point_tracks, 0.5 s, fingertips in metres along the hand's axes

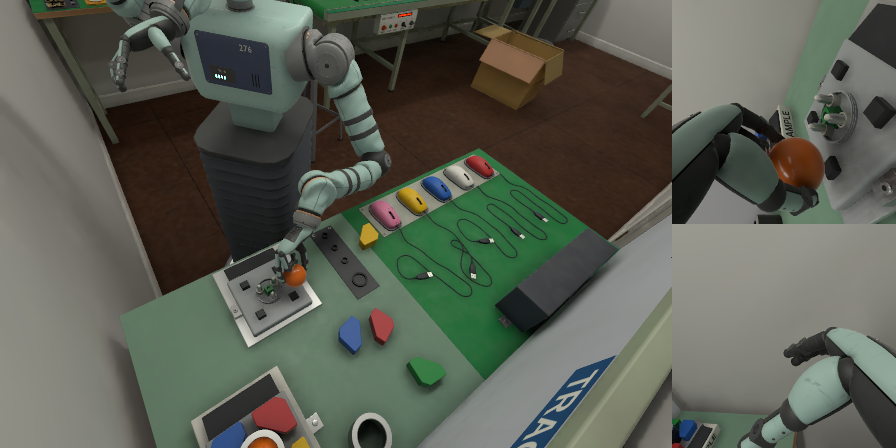R -307 -245 520, 31 95 -4, -90 28 -33, 81, tips 13 -10 103, 18 89 104, 3 90 105. L -99 115 729, 12 91 39, 69 -35 63, 34, tips 13 -8 104, 13 -70 105, 5 -38 52. Base. Camera 742, 9 -62 -78
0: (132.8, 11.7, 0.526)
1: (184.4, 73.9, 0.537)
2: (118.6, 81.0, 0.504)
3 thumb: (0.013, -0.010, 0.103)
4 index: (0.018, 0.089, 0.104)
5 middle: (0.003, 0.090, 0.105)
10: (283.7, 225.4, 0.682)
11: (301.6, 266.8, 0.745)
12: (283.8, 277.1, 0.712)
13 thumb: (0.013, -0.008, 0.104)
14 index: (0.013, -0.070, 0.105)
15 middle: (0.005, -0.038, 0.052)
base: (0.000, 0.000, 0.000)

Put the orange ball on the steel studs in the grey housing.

0: (132.4, 11.6, 0.526)
1: (184.1, 73.8, 0.537)
2: (118.3, 80.9, 0.504)
10: (259.0, 230.1, 0.677)
11: (273.2, 274.6, 0.732)
12: (258.2, 280.6, 0.710)
13 thumb: (0.013, -0.019, 0.104)
14 index: (0.014, -0.059, 0.104)
